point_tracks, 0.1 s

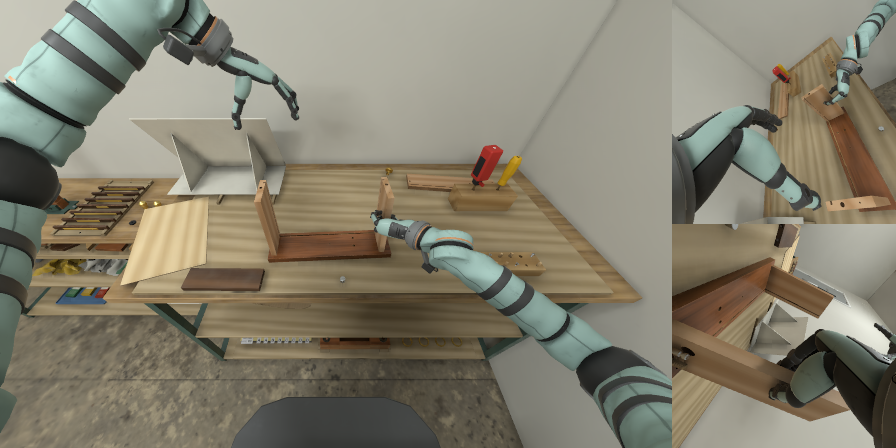R 120 -19 611, -4 -42 90, -99 -9 -8, 8, tips 6 21 104, 18 40 105, 4 43 105. L -128 -194 436, 0 69 73, -91 31 -29, 81, tips 13 14 101, 18 -93 102, 3 -94 103. Base. Head 0 42. Camera 584, 0 -69 -72
0: (392.7, 237.6, 0.502)
1: (386.0, 216.1, 0.612)
2: (375.5, 215.1, 0.610)
3: (0.006, 0.021, 0.104)
4: (0.018, 0.040, 0.105)
5: (0.004, 0.043, 0.105)
10: (249.3, 38.3, 0.349)
11: (239.0, 124.2, 0.422)
12: (292.3, 114.6, 0.451)
13: (0.013, 0.014, 0.101)
14: (0.018, -0.093, 0.102)
15: (0.003, -0.094, 0.103)
base: (0.000, 0.000, 0.000)
head: (-0.001, 0.732)

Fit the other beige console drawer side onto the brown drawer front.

0: (393.2, 236.7, 0.504)
1: (384.9, 215.4, 0.614)
2: (377.5, 214.7, 0.612)
3: (0.014, 0.052, 0.092)
4: (0.016, 0.021, 0.095)
5: (0.004, 0.034, 0.101)
10: (249.7, 38.6, 0.350)
11: (239.3, 124.2, 0.423)
12: (292.5, 114.6, 0.452)
15: (0.004, -0.093, 0.103)
